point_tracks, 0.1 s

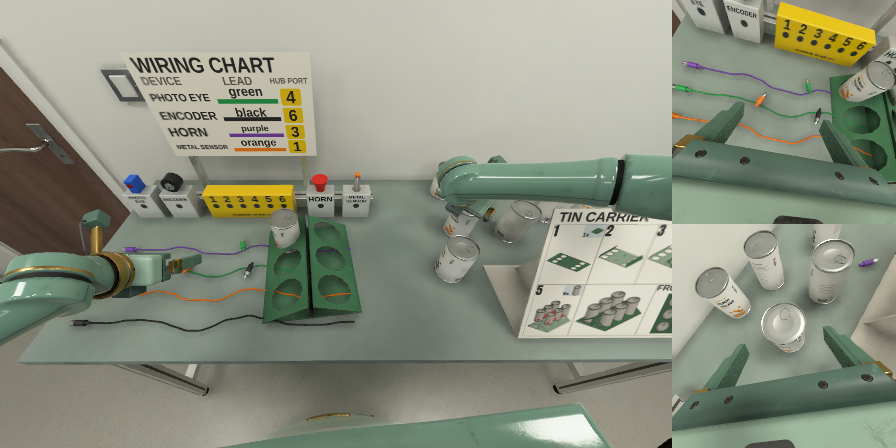R 340 -48 642, 49 16 86, 68 55 -49, 105. L -349 74 510, 0 -1 100, 100 0 0, 106. Base. Camera 1449, 0 -66 -75
0: (462.6, 192.5, 0.540)
1: (443.6, 193.0, 0.673)
2: (488.2, 217.5, 0.612)
10: (115.3, 270.6, 0.390)
11: (197.4, 258.6, 0.510)
12: (136.9, 258.5, 0.510)
base: (0.000, 0.000, 0.000)

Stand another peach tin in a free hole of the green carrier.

0: (463.5, 193.4, 0.547)
1: (445.0, 194.0, 0.680)
2: (488.1, 217.6, 0.620)
